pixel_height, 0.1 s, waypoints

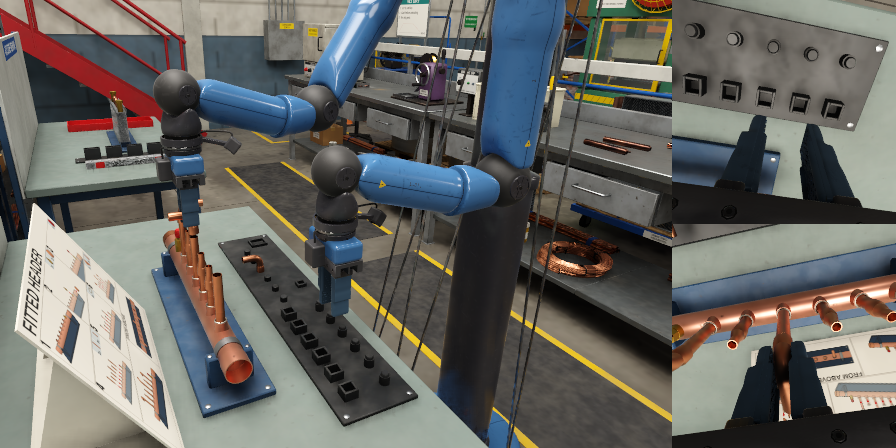R -262 337 829, 0 100 0, 46 0 -89, 15. L 6 426 692, 0 100 0, 47 0 -88, 32. Base. Camera 555, 1 38 92, 100 -2 0

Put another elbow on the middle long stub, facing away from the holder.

R188219212500500500485 L332300129500499500500 B500500500
